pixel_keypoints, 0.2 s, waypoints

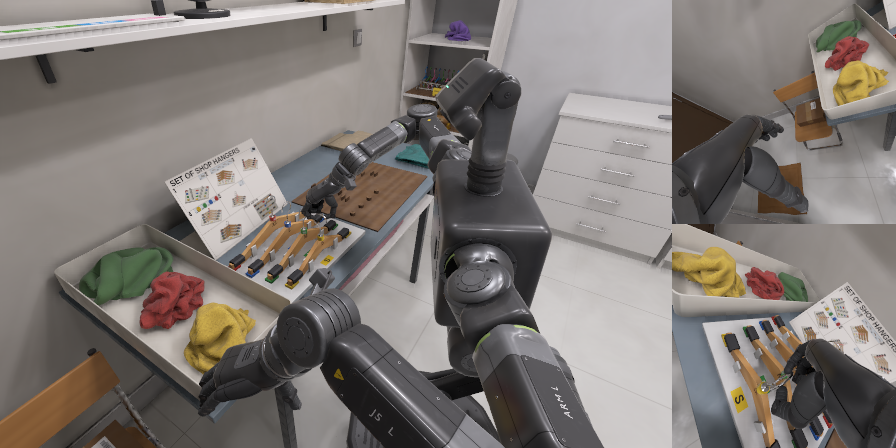R -50 -12 1137, 1 82 57, -100 3 -3, 10, tips 17 29 106, 18 65 108, 7 43 74, -10 40 66, -21 39 59. L -118 252 535, 0 82 57, 98 10 -15, 96, tips 15 12 123, 21 -106 124, 4 -106 125, -13 -107 122, -28 -104 102. Base. Camera 806, 0 -82 -57

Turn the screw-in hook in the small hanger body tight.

R482442500486493497481492503t501500500i500500500m500500500l500501499 L408677500 B500500500
